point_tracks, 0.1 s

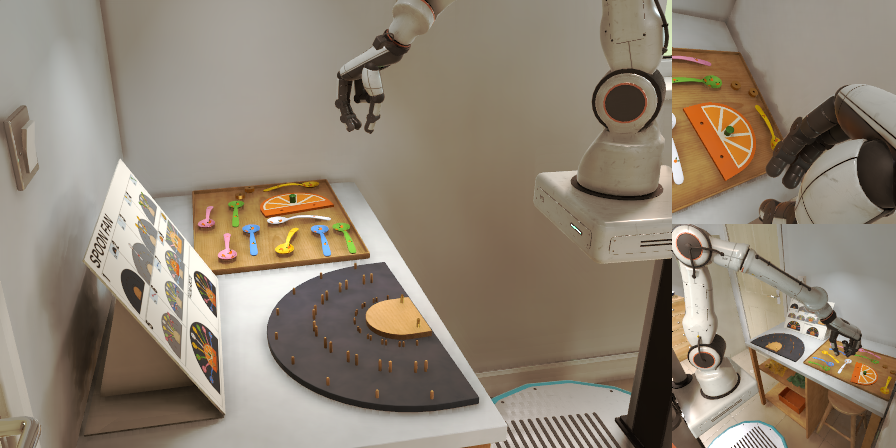R 58 -234 1578, 2 92 39, -77 -23 59, 22, tips 22 43 177, 33 87 178, 9 87 178, -14 57 94, -30 56 85. Base. Camera 627, -2 -92 -39
0: (359.5, 69.9, 1.531)
1: (367.2, 123.5, 1.565)
2: (352.6, 120.8, 1.590)
3: (0.022, 0.043, 0.177)
4: (0.033, 0.087, 0.178)
5: (0.009, 0.087, 0.178)
6: (-0.014, 0.057, 0.094)
7: (-0.030, 0.056, 0.085)
base: (0.000, 0.000, 0.000)

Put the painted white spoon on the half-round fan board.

0: (348.0, 71.9, 1.515)
1: (355.2, 126.2, 1.548)
2: (342.3, 123.1, 1.576)
3: (0.022, 0.044, 0.177)
4: (0.033, 0.086, 0.178)
6: (-0.015, 0.057, 0.094)
7: (-0.030, 0.055, 0.085)
